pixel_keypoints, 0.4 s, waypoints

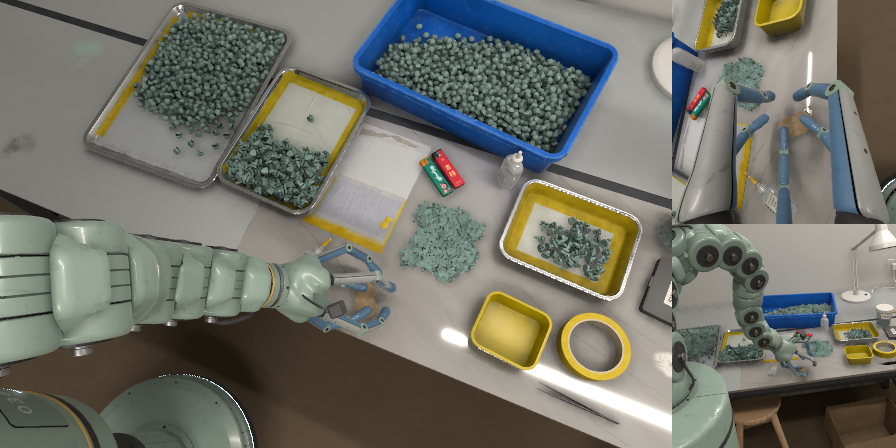R 63 113 792, 73 15 67, -66 39 64, 50, tips 0 -31 191, 30 -10 191, 19 26 191, -18 25 192, -29 -10 192. Camera 808, -8 -37 -92

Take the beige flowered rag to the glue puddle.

R478595504550591502517612506i500500500m501501501r497503501l500500500
